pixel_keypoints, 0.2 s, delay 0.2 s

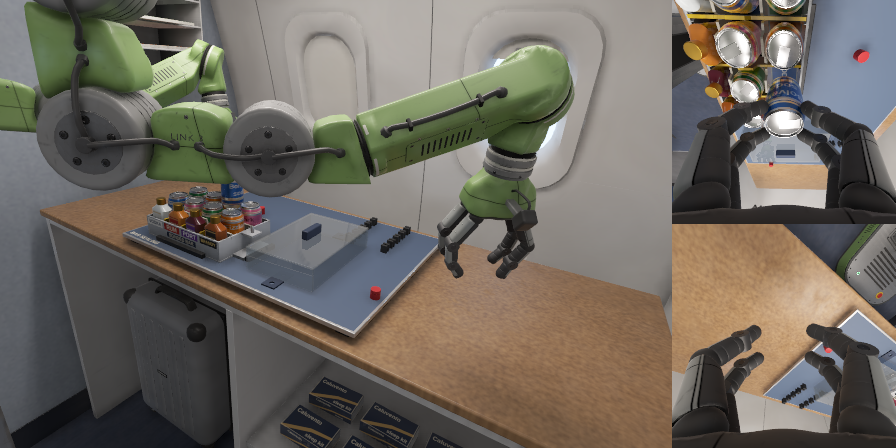R 211 57 584, -6 84 53, -100 -3 -7, 50, tips 18 -33 147, 18 33 146, -18 33 146, -18 -33 147. L -252 -123 938, 16 96 24, 53 -29 80, 34, tips 19 25 146, 18 -25 146, -18 -24 146, -18 24 146. Base. Camera 435, 5 -92 -38

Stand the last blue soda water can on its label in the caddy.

R661449500663556500615555499i500501500m500500500r500500500 L384359507401431501389436514t500485495i501523491m501523492r501477491 B500500500
